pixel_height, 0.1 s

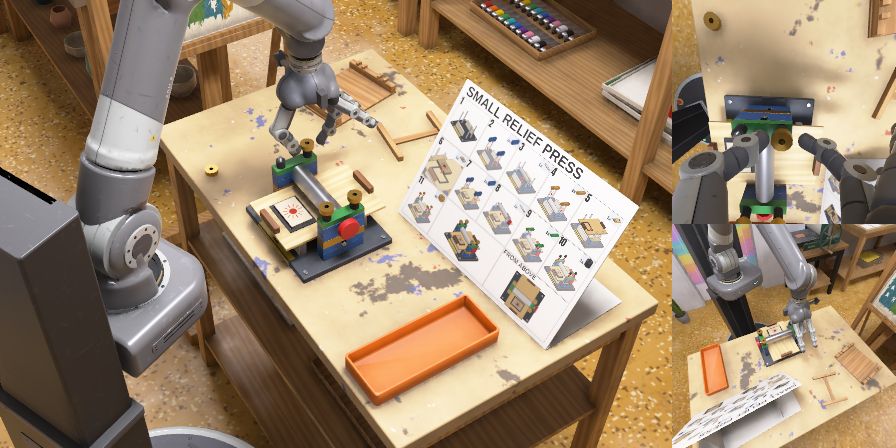R -57 1157 1379, 0 100 0, 85 0 52, 36, tips 0 -31 176, 30 125 157, 0 28 178, -30 125 157. Base. Camera 1305, 0 71 71, 100 0 0

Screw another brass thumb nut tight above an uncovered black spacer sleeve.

R307139148500448500501t500500500i500500501m500500500r500500500
